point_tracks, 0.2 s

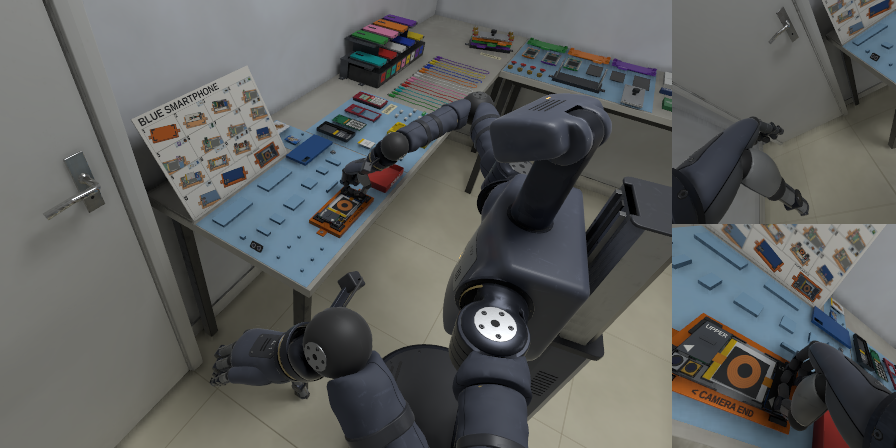R 52 -89 1218, -5 77 64, -80 -42 44, 0, tips 17 36 107, 19 52 108, 6 44 65, -10 41 58, -22 41 53. L -102 223 597, -6 72 69, 93 30 -23, 96, tips 15 12 123, 21 -106 124, 4 -106 125, -13 -107 122, -28 -104 102. Base. Camera 800, 7 -72 -69
0: (355.4, 158.6, 1.141)
1: (355.0, 194.6, 1.214)
2: (349.6, 192.1, 1.223)
3: (0.017, 0.036, 0.107)
4: (0.019, 0.052, 0.108)
5: (0.006, 0.044, 0.065)
6: (-0.010, 0.041, 0.058)
7: (-0.022, 0.041, 0.053)
10: (260.7, 331.4, 0.514)
11: (301.6, 390.5, 0.584)
12: (231.5, 359.9, 0.610)
13: (0.015, 0.012, 0.123)
14: (0.021, -0.106, 0.124)
15: (0.004, -0.106, 0.125)
16: (-0.013, -0.107, 0.122)
17: (-0.028, -0.104, 0.102)
base: (0.000, 0.000, 0.000)

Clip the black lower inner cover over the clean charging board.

0: (355.3, 158.7, 1.141)
1: (355.0, 194.7, 1.214)
2: (349.5, 192.1, 1.223)
3: (0.017, 0.037, 0.106)
4: (0.019, 0.051, 0.107)
5: (0.006, 0.045, 0.066)
6: (-0.011, 0.042, 0.058)
7: (-0.021, 0.041, 0.052)
10: (260.9, 331.3, 0.514)
11: (301.7, 390.4, 0.584)
12: (231.7, 359.8, 0.610)
